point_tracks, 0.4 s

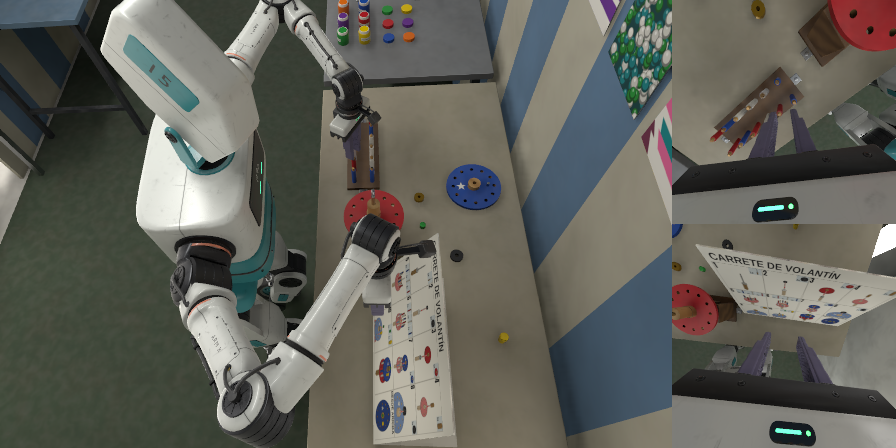R 84 147 957, 9 49 87, -4 87 -49, 48. L 50 -213 1376, 8 49 87, -54 75 -37, 25. Base. Camera 1226, -8 -49 -87
0: (375.9, 272.3, 0.853)
1: (376.6, 280.2, 0.974)
2: (376.7, 312.2, 0.940)
10: (349.8, 121.9, 1.272)
11: (348.0, 155.2, 1.368)
12: (356.2, 144.5, 1.384)
base: (0.000, 0.000, 0.000)

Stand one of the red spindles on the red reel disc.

0: (376.0, 272.3, 0.853)
1: (376.6, 280.3, 0.974)
2: (376.7, 312.3, 0.940)
10: (349.0, 124.5, 1.299)
11: (347.4, 156.9, 1.395)
12: (355.4, 146.3, 1.412)
